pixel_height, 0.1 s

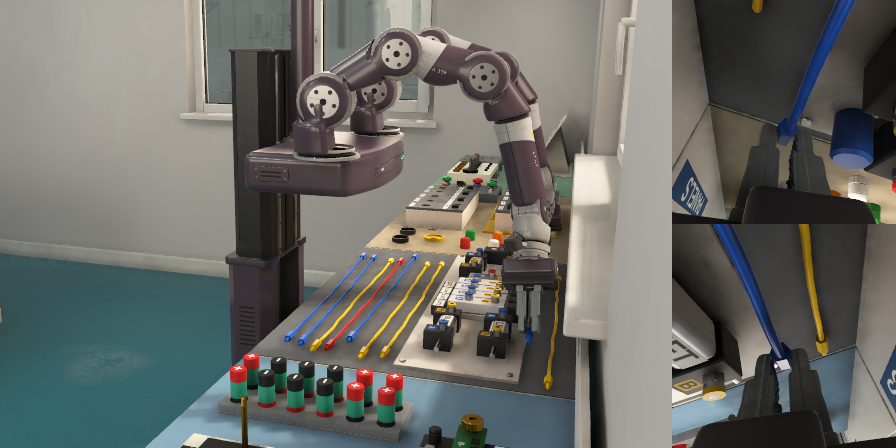R 352 491 1254, -10 84 -54, 91 -14 -39, 12. L 530 491 1813, 24 84 48, -96 14 25, 12. Base. Camera 559, 0 23 97, 100 0 0

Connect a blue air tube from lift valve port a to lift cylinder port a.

R524310097515507489488 L536234096482495502488 B500500500
